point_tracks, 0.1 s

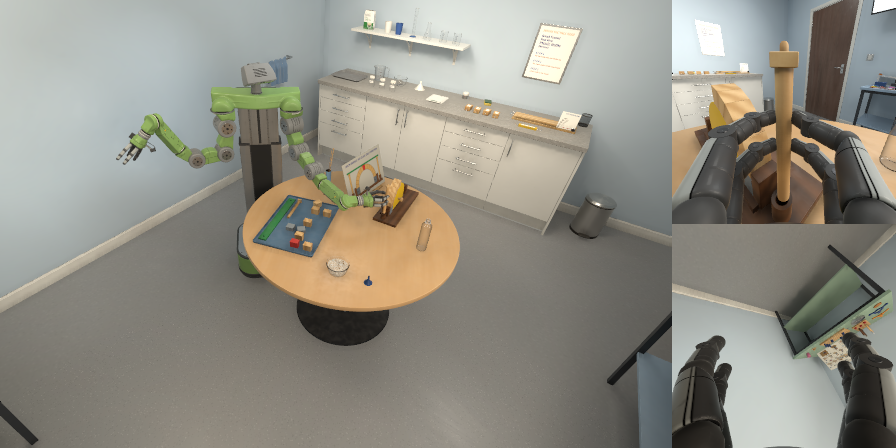R -1132 -355 1981, -65 75 13, 17 30 -94, 126, tips 18 -74 147, 18 74 147, -18 74 147, -18 -74 147. L 292 -153 2139, 96 -13 25, 28 61 -74, 11, tips 18 13 145, 18 -14 146, -18 -13 146, -18 13 145. Base. Camera 1332, 6 -79 -61
0: (138.8, 140.0, 1.966)
1: (130.8, 155.7, 2.050)
2: (120.8, 159.2, 1.913)
3: (0.018, -0.074, 0.147)
4: (0.018, 0.074, 0.147)
5: (-0.018, 0.074, 0.147)
6: (-0.018, -0.074, 0.147)
10: (365.7, 199.1, 2.109)
11: (386.0, 198.2, 2.128)
12: (384.0, 195.3, 2.151)
13: (0.018, 0.013, 0.145)
14: (0.018, -0.014, 0.146)
15: (-0.018, -0.013, 0.146)
16: (-0.018, 0.013, 0.145)
base: (0.000, 0.000, 0.000)

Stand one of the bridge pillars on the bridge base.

10: (365.7, 200.0, 2.115)
11: (385.6, 198.7, 2.138)
12: (384.3, 196.7, 2.153)
13: (0.018, -0.015, 0.129)
14: (0.018, 0.026, 0.120)
15: (-0.018, 0.027, 0.119)
16: (-0.018, -0.025, 0.120)
